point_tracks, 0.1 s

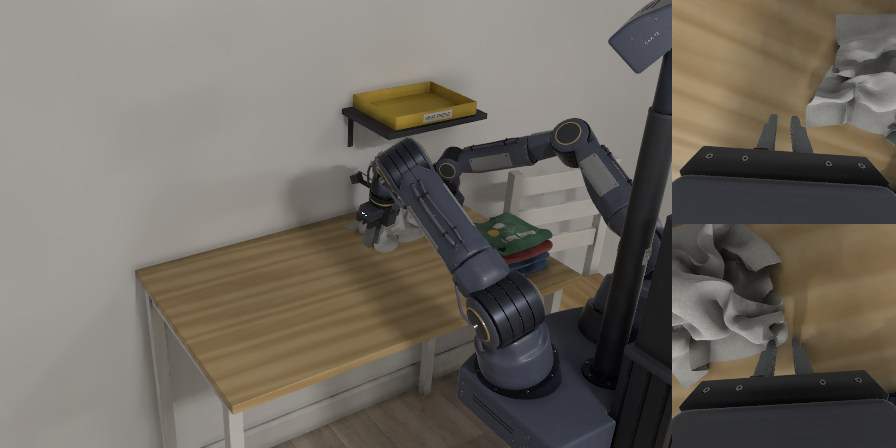R 268 15 2061, -12 76 64, 93 -14 34, 22. L 91 41 1921, -17 79 60, 71 -33 63, 19. Base. Camera 985, 2 -88 -47
0: (442.3, 194.1, 1.984)
1: (426.0, 229.5, 2.053)
2: (439.6, 227.3, 2.068)
10: (380.3, 201.5, 1.849)
11: (376.0, 236.7, 1.933)
12: (365.6, 241.9, 1.908)
base: (0.000, 0.000, 0.000)

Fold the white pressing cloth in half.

0: (442.2, 195.0, 1.986)
1: (425.7, 230.2, 2.055)
2: (439.3, 228.1, 2.070)
10: (386.2, 196.5, 1.867)
11: (382.7, 232.2, 1.949)
12: (371.5, 238.1, 1.920)
